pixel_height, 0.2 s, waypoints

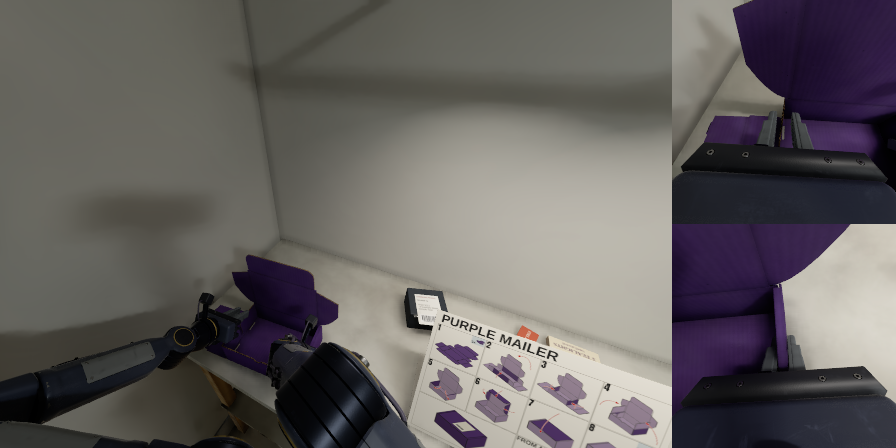R -66 733 397, 19 83 52, 94 1 -35, 9. L -288 662 479, 30 54 79, 93 0 -36, 20. Base. Camera 760, 0 57 82, 100 0 0

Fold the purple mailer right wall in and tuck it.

R313352021502501499497 L237309103484499507500 B500500500
